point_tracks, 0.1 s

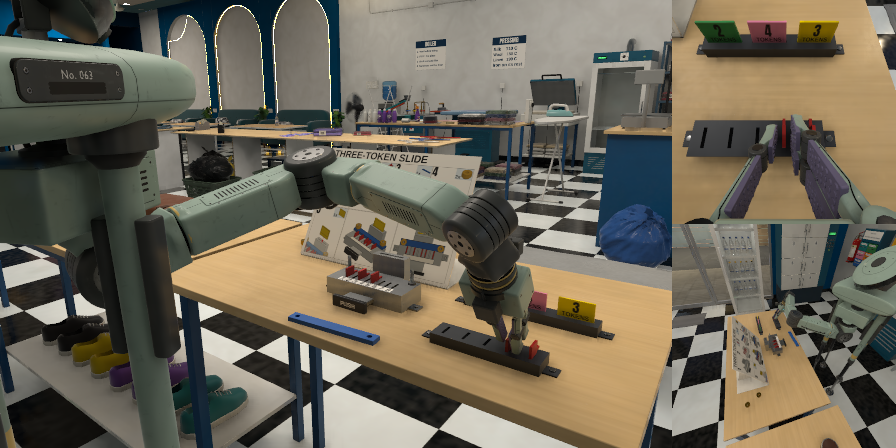R 268 169 774, 37 68 63, 78 14 -61, 16. Base. Camera 415, -3 -97 -26
0: (495.5, 285.8, 0.698)
1: (497.2, 329.3, 0.785)
2: (520.3, 335.8, 0.763)
base: (0.000, 0.000, 0.000)

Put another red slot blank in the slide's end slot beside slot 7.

0: (495.5, 285.8, 0.698)
1: (502.2, 330.7, 0.781)
2: (515.0, 334.4, 0.768)
